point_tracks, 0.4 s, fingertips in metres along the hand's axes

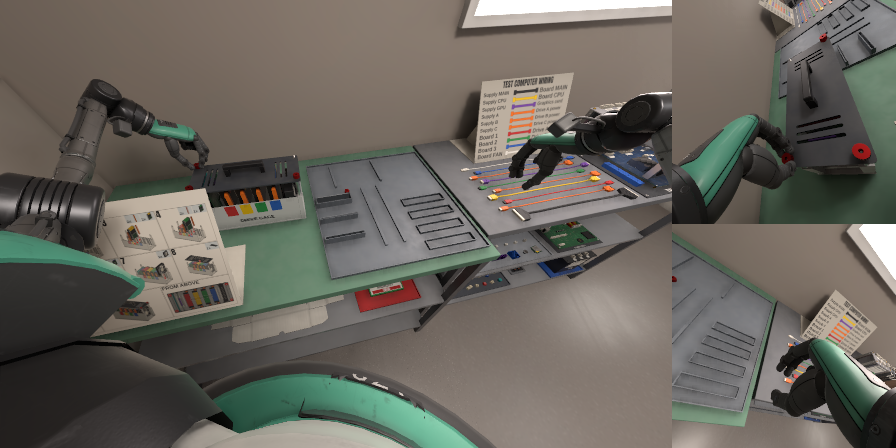R 436 -107 523, 2 65 76, 2 -76 65, 28, tips 15 25 124, 24 68 125, 7 68 125, -10 40 66, -21 39 60. L -410 -177 660, 0 64 77, -83 43 -36, 10, tips 17 -32 124, 24 -55 125, 7 -58 124, -10 -42 57, -22 -41 52. Base. Head 17 49. Camera 572, -1 -64 -77
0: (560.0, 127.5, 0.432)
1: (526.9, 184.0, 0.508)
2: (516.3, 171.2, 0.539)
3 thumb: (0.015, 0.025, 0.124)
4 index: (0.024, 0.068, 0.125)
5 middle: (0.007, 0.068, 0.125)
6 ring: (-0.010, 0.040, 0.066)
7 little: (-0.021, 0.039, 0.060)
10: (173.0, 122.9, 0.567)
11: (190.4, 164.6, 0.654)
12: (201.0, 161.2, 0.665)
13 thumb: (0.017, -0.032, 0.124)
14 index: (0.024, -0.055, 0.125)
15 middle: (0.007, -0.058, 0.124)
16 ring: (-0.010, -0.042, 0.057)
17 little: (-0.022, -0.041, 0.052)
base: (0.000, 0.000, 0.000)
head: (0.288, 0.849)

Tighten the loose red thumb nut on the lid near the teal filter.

4 index: (0.024, 0.067, 0.125)
5 middle: (0.007, 0.068, 0.126)
7 little: (-0.021, 0.039, 0.059)
10: (173.7, 122.5, 0.568)
11: (189.8, 164.9, 0.653)
12: (202.0, 160.3, 0.667)
13 thumb: (0.017, -0.029, 0.124)
14 index: (0.024, -0.058, 0.125)
15 middle: (0.007, -0.061, 0.125)
16 ring: (-0.010, -0.041, 0.057)
17 little: (-0.022, -0.040, 0.053)
head: (0.287, 0.847)
